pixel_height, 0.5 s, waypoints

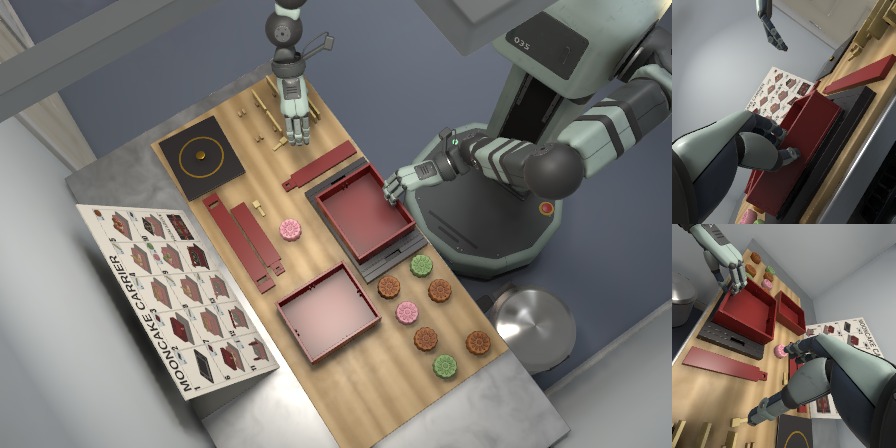R -104 1177 639, 0 100 -1, 10 -1 -100, 81, tips 13 -10 103, 18 89 104, 3 90 105, -11 90 102. L 87 1282 514, -47 85 -25, 82 52 23, 3, tips 15 -34 104, 18 -52 104, 3 -49 102, -10 -46 103. Base. Camera 1351, -3 94 33, 100 3 0

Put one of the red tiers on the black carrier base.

R301119175 L393193068500500501497t500484493i500509497m501508495r500500500 B500500500
